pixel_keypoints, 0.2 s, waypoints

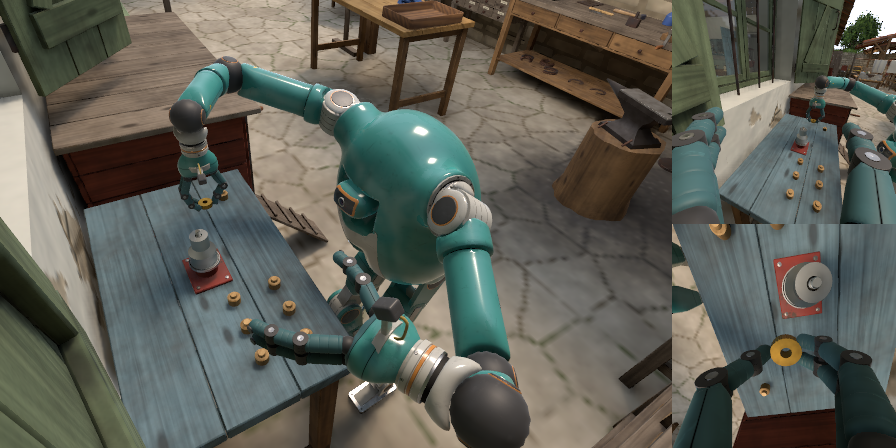R -332 -59 1019, -5 74 67, -91 25 -34, 26, tips 0 -21 145, 12 22 147, -12 22 146. L -37 87 492, -78 -41 47, 62 -52 59, 126, tips 0 75 145, 12 -74 147, -12 -74 147. Base. Camera 852, 6 -73 -68

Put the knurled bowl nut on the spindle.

R349427437364482446355493439t500508497i500493497m500494498 L551683500505553501426663500 B499500500
